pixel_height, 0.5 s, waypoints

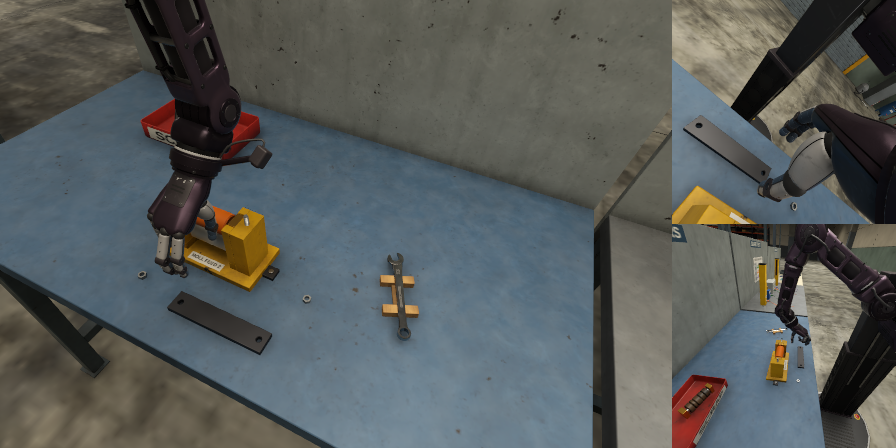R -177 437 353, 0 100 1, -42 1 -91, 59, tips 12 4 105, 20 75 105, 6 75 106, -9 33 56, -18 33 50. Base. Camera 573, 4 72 69, 100 -5 0

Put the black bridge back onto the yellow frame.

R213308046499499500501t500500500i500500500m500500500r500500500l500500500 B500500500
